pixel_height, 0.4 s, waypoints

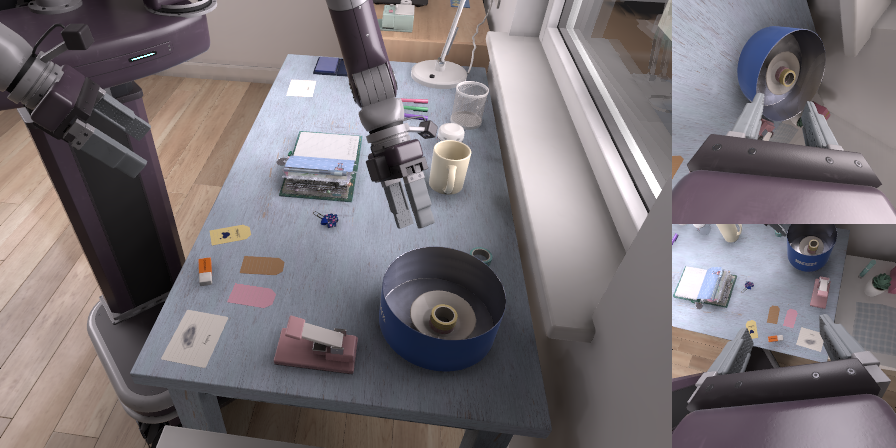R -271 390 590, 67 73 10, 23 -8 -97, 94. L 133 547 621, 31 78 -55, 37 -63 -68, 54. Camera 706, 1 67 74, 100 -1 0

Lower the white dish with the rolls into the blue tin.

R135145316500500500500 L400195180484500491506
